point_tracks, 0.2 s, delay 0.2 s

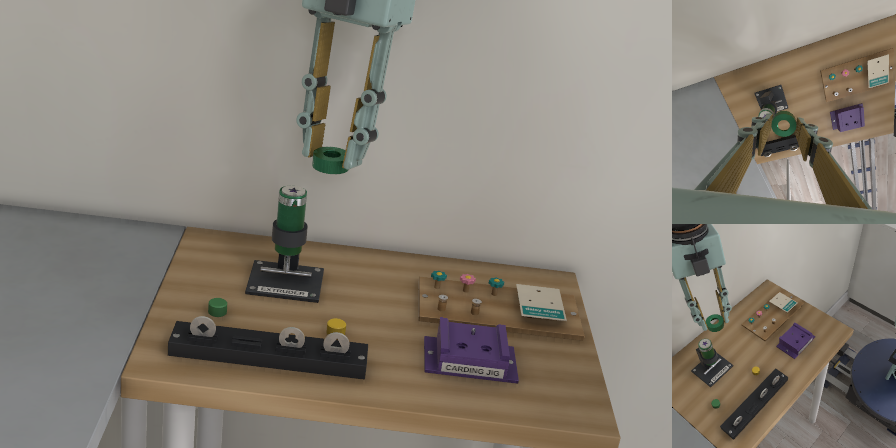R -2 -104 1376, -17 94 31, 87 29 -39, 47. Camera 734, 10 -89 -44
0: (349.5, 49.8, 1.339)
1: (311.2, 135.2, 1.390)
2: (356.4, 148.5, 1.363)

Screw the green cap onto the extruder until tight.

0: (338.5, 63.5, 1.344)
1: (306.4, 153.9, 1.378)
2: (351.7, 158.4, 1.380)
